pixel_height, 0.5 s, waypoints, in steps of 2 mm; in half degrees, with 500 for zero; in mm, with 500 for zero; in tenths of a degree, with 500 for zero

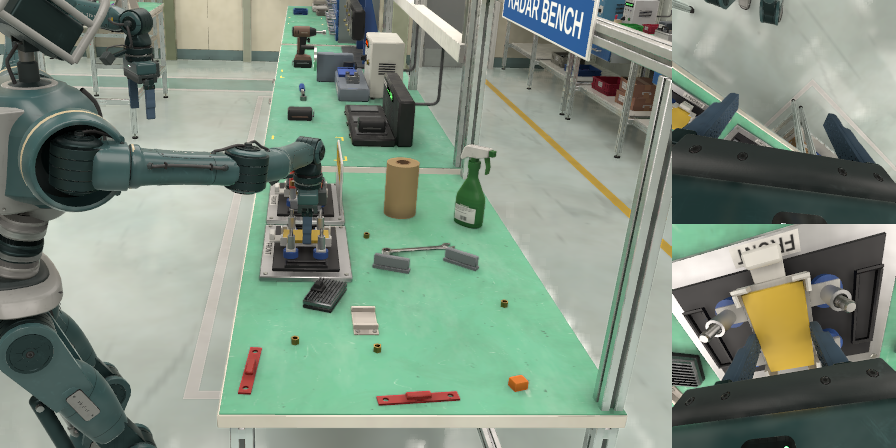R -47 713 1625, 0 100 0, -4 0 100, 63. L -464 457 1776, 0 100 0, -54 0 84, 110. Base. Camera 1619, 1 39 92, 100 -3 0

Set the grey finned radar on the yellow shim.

R306232453501500500514 L142108581 B501500500
